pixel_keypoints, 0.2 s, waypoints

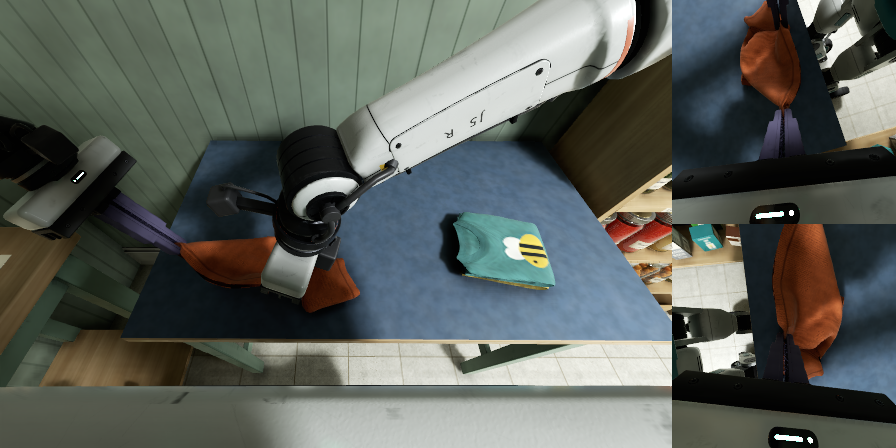R -76 97 425, -24 53 81, 24 -78 58, 3. L -266 34 424, 38 57 72, -17 81 -55, 3. Base. Head 0 54. Camera 480, 0 -58 -81

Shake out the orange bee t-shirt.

R499449319465529362468512357 L241407391327503417333487412 B499500500
